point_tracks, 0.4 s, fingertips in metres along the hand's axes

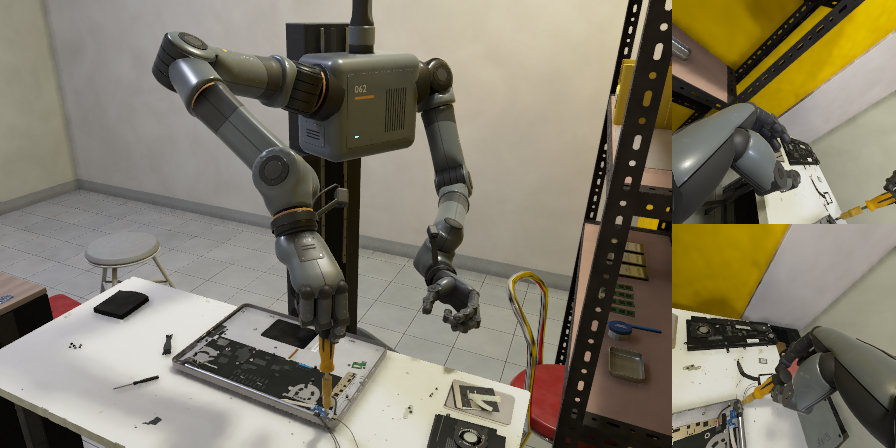R -15 145 708, 1 94 35, 39 31 -87, 7, tips 17 30 123, 25 62 124, 6 45 63, -14 43 56. L 193 162 925, -56 35 -75, -83 -29 47, 40, tips 16 -18 123, 26 -75 124, 6 -75 124, -13 -40 67. Camera 582, 1 -92 -38
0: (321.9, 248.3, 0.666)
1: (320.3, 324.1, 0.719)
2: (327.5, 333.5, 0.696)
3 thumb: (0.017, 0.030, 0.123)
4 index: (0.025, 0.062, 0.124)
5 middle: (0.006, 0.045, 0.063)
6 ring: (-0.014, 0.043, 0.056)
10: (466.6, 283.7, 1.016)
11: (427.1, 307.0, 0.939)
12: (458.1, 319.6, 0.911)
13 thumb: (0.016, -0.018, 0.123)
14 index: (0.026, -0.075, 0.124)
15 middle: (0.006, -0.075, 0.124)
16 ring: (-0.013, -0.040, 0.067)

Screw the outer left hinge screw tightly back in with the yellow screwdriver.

0: (320.5, 248.7, 0.661)
1: (319.0, 326.6, 0.711)
2: (329.8, 331.6, 0.698)
3 thumb: (0.021, 0.045, 0.118)
4 index: (0.024, 0.046, 0.118)
10: (466.7, 283.7, 1.016)
11: (427.1, 307.0, 0.939)
12: (458.3, 319.6, 0.911)
15 middle: (0.006, -0.074, 0.124)
16 ring: (-0.013, -0.041, 0.066)
